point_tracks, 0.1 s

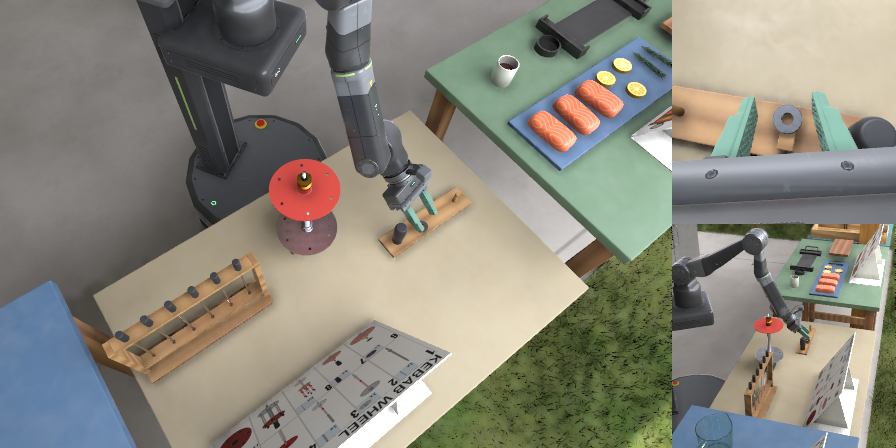R 211 -14 1062, 51 72 46, -63 68 -36, 46. Base. Camera 1000, 3 -45 -89
0: (401.4, 178.1, 1.007)
1: (431.8, 207.7, 1.074)
2: (416.1, 226.7, 1.050)
base: (0.000, 0.000, 0.000)

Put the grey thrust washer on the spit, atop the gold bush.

0: (401.0, 180.0, 1.011)
1: (431.4, 209.4, 1.078)
2: (415.8, 228.4, 1.054)
